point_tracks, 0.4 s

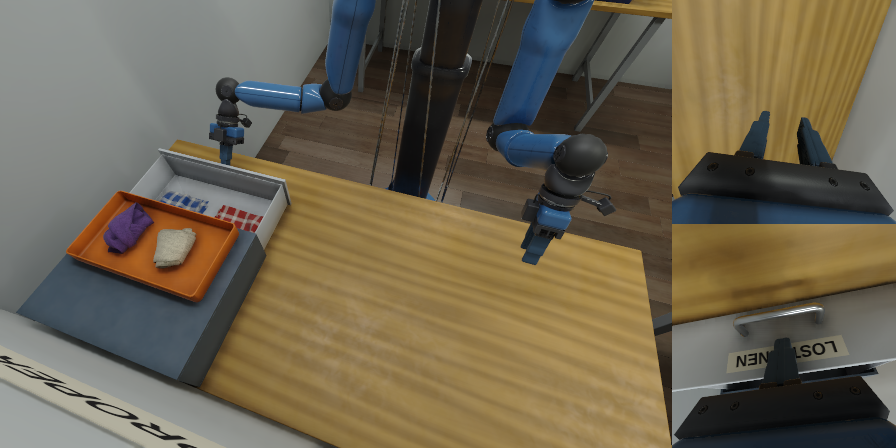R -357 -193 1067, -17 92 36, 94 25 -21, 0. L 422 59 719, -6 81 58, -38 51 -77, 40. Base. Camera 885, -4 -54 -84
0: (226.3, 125.3, 1.024)
1: (221.8, 162.6, 1.069)
2: (227.2, 164.0, 1.065)
10: (553.4, 203.5, 0.649)
11: (530.0, 258.5, 0.695)
12: (528.2, 242.5, 0.742)
base: (0.000, 0.000, 0.000)

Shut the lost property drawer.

0: (219.5, 134.7, 1.003)
1: (215.1, 172.4, 1.048)
2: (220.6, 173.8, 1.044)
10: (553.6, 203.9, 0.649)
11: (530.2, 258.9, 0.695)
12: (528.3, 242.8, 0.742)
